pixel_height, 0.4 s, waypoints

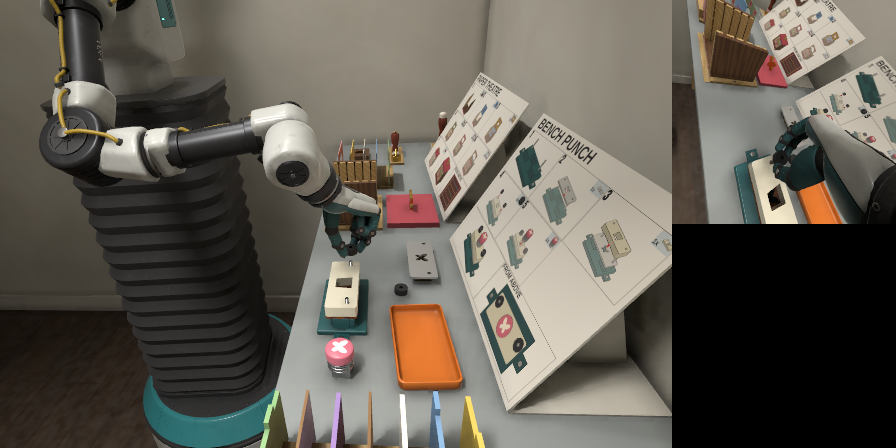R 0 370 608, 0 100 0, 77 0 63, 15, tips 14 32 124, 24 62 125, 6 62 125, -10 43 56, -22 42 51. Base. Camera 460, -3 47 88, 100 7 0

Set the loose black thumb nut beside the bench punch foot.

R365231093500564500486t501512496i498493497m500493497r500500500l500500500 B500500500
